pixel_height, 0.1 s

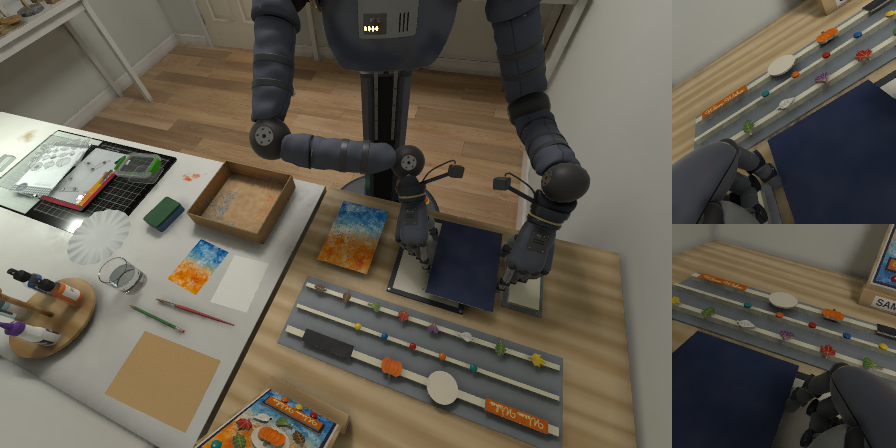R 155 674 354, 41 90 -17, -37 -1 -93, 52, tips 13 1 125, 14 92 125, 6 43 73, -10 41 64, -21 39 58. L 297 673 300, -13 99 4, 36 1 93, 52, tips 12 -1 124, 14 -92 125, 6 -44 73, -10 -40 65, -21 -39 58. Base. Camera 705, -9 83 55, 99 11 0

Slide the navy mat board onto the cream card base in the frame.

R413247029500500500498t503502500i501498500m500500500r500500500l500500500 L478264029500500501498t503499500i502502500m500500500r500500500l500500500 B500500500
